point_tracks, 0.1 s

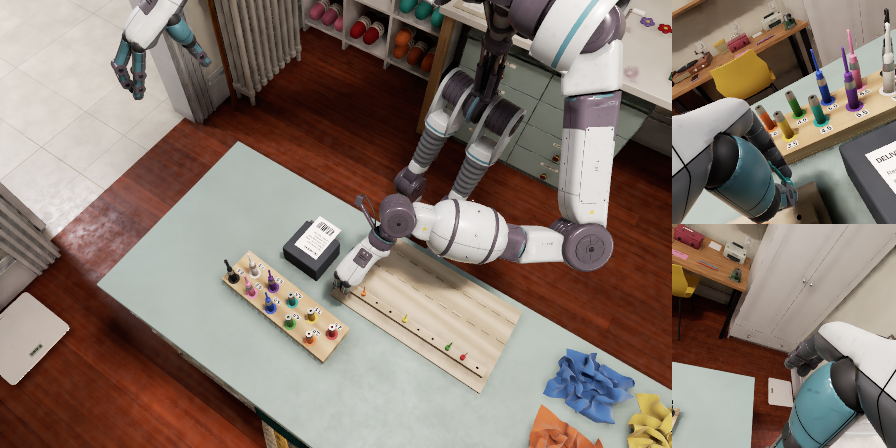R -318 -288 905, -1 48 88, -83 49 -28, 119, tips 21 -13 152, 30 130 154, 6 130 155. L 24 150 1238, -16 46 87, 57 -68 46, 0, tips 22 -44 153, 24 -71 155, 9 -54 84. Base. Camera 1242, 1 -49 -87
0: (148.0, 19.0, 0.800)
1: (202.1, 58.8, 0.925)
2: (135.0, 87.7, 0.886)
3: (0.021, -0.013, 0.152)
4: (0.030, 0.130, 0.154)
5: (0.006, 0.130, 0.155)
10: (352.8, 262.2, 1.133)
11: (346.3, 277.2, 1.243)
12: (342.0, 282.8, 1.234)
13: (0.022, -0.044, 0.153)
14: (0.024, -0.071, 0.155)
15: (0.009, -0.054, 0.084)
base: (0.000, 0.000, 0.000)

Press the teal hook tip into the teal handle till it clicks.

0: (147.4, 19.5, 0.801)
1: (201.5, 59.1, 0.925)
2: (134.5, 88.1, 0.887)
10: (332.1, 265.5, 1.095)
11: (327.3, 280.5, 1.204)
12: (322.6, 286.2, 1.195)
13: (0.024, -0.062, 0.147)
14: (0.027, -0.053, 0.148)
15: (0.009, -0.054, 0.081)
